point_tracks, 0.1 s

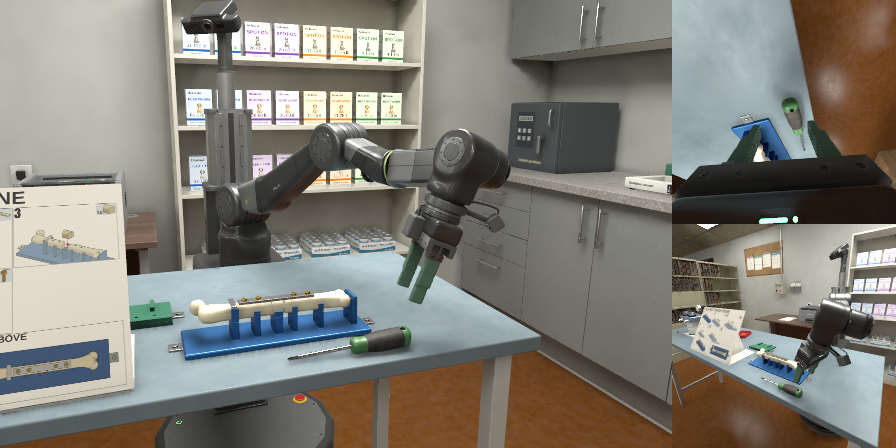R 122 102 850, -35 92 16, 12 22 -97, 66. Base. Camera 1227, 1 -98 -21
0: (438.4, 217.6, 0.831)
1: (403.4, 277.5, 0.892)
2: (417.4, 295.3, 0.809)
base: (0.000, 0.000, 0.000)

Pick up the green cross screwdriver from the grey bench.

0: (434.2, 237.0, 0.831)
1: (387.9, 293.1, 0.881)
2: (406.2, 312.0, 0.798)
